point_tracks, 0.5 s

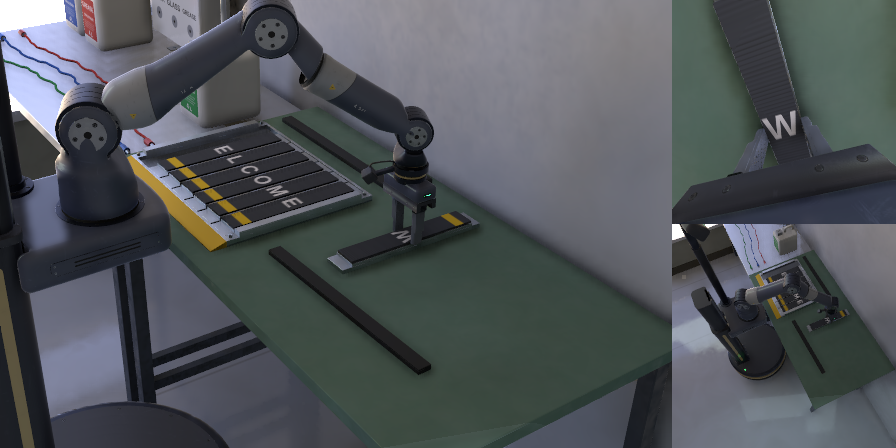R 141 15 1967, -1 87 50, -55 -42 72, 49. Base. Camera 1026, 2 -86 -50
0: (409.0, 176.6, 1.907)
1: (416.6, 237.9, 1.942)
2: (395.7, 223.0, 1.992)
base: (0.000, 0.000, 0.000)

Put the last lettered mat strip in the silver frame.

0: (406.1, 155.0, 1.894)
1: (412.8, 215.8, 1.932)
2: (393.3, 203.9, 1.974)
